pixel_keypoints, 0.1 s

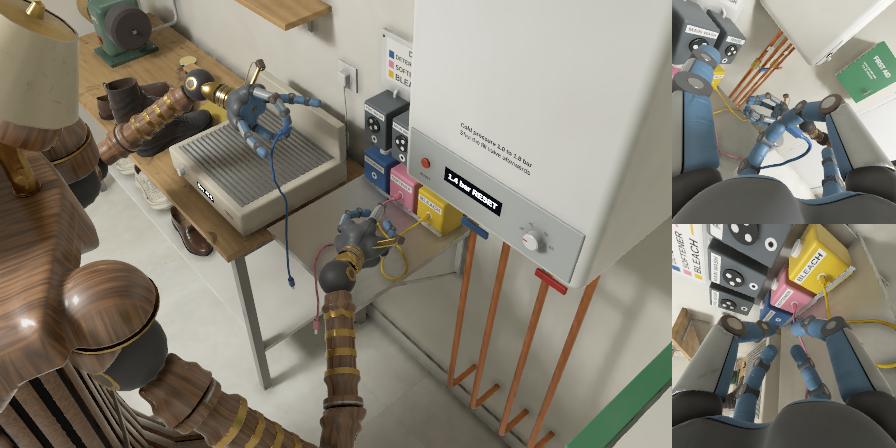R 103 -10 1592, 35 -46 82, -34 75 57, 36, tips 0 -28 179, 28 0 179, 0 28 179, -28 0 179. L -111 -239 1525, 85 43 -29, 7 -66 -75, 0, tips 0 9 161, 115 0 178, 1 -10 161, -115 0 177. Base. Camera 2115, -4 -71 -70

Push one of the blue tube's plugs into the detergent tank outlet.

R524526500544478499534506502t500500500i500500500m500500499r500500500 L424344517464368518464376518t500481482i500500500m499532465r500500500 B500500500
